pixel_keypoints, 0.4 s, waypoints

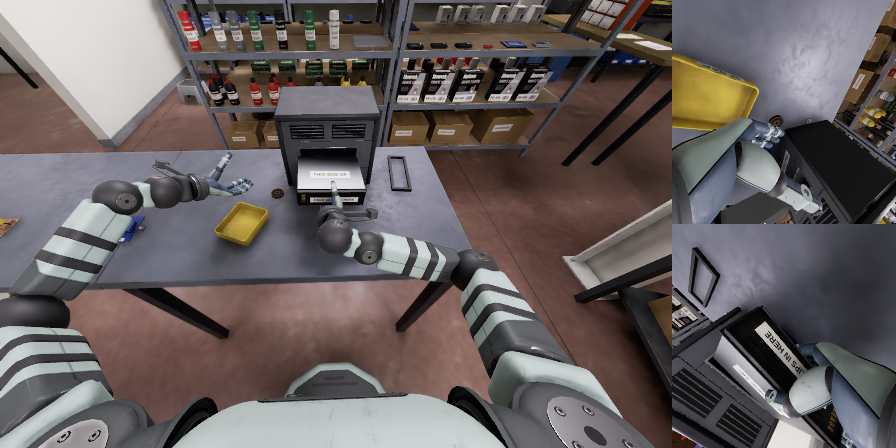R -9 -98 607, -5 -92 39, -11 40 91, 47, tips 12 24 103, 26 84 105, 4 84 105, -11 83 103. L -278 -154 634, 53 -75 40, -9 -52 -85, 81, tips 12 11 103, 18 -89 104, 3 -90 105, -11 -90 102. Base. Camera 568, 0 -61 -79

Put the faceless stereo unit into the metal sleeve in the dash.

R500494541496427542496442519t503532484i498481503m500485500r500486501 L369462498t500500500i500500500m499500500r500500500 B500500500
